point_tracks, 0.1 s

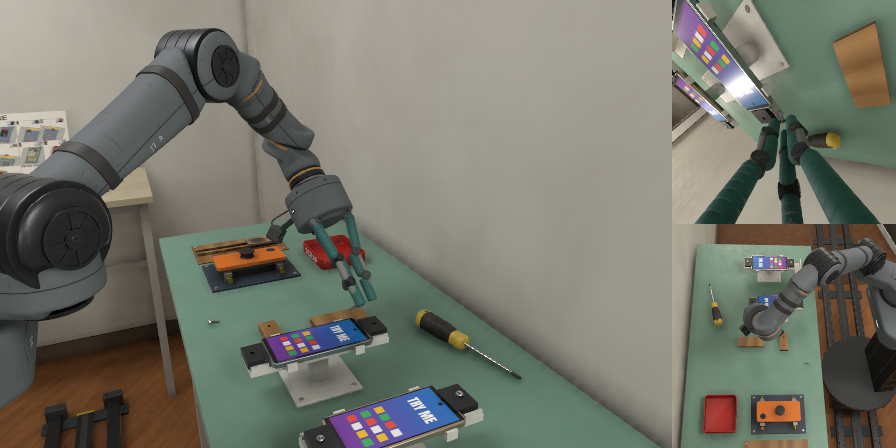R 42 116 790, 42 88 -23, -43 41 80, 11. Base. Camera 1307, -2 -95 -33
0: (329.8, 229.3, 0.817)
1: (365.9, 293.0, 0.778)
2: (356.6, 298.7, 0.803)
base: (0.000, 0.000, 0.000)

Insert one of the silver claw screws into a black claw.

0: (326.8, 231.5, 0.818)
1: (366.1, 288.7, 0.761)
2: (364.2, 294.9, 0.785)
